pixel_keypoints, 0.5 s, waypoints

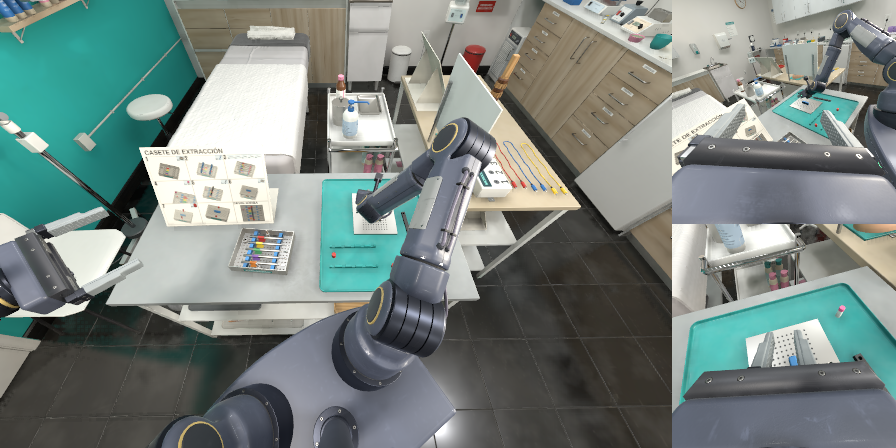R 145 -121 934, 17 -34 93, 98 18 -12, 28. L -380 26 410, 68 -50 53, 66 73 -18, 110. Base. Head -32 55. Camera 788, 0 -57 -82

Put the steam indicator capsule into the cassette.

R555446576562438556572446543 L183587500299564500261481500 B500500500
